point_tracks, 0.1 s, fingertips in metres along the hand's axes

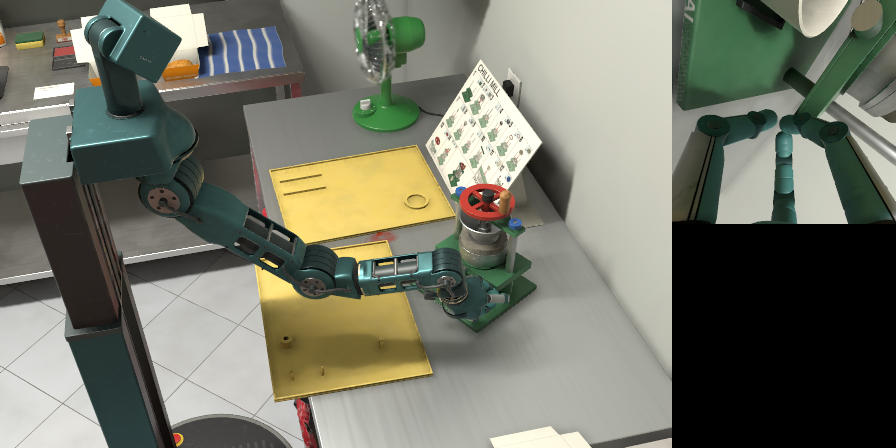R 353 162 1780, 70 6 71, 39 -86 -31, 8, tips 0 -17 150, 3 2 150, -14 8 150. Base. Camera 1356, -4 -76 -64
0: (462.1, 296.3, 1.695)
1: (491.3, 301.4, 1.784)
2: (496.9, 290.9, 1.775)
3 thumb: (0.000, -0.017, 0.150)
4 index: (0.003, 0.002, 0.150)
5 middle: (-0.014, 0.008, 0.150)
base: (0.000, 0.000, 0.000)

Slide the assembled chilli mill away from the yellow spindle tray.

0: (462.1, 296.3, 1.695)
1: (492.0, 299.9, 1.783)
2: (496.1, 292.4, 1.776)
3 thumb: (0.000, 0.002, 0.140)
4 index: (-0.019, -0.011, 0.132)
5 middle: (0.010, -0.006, 0.133)
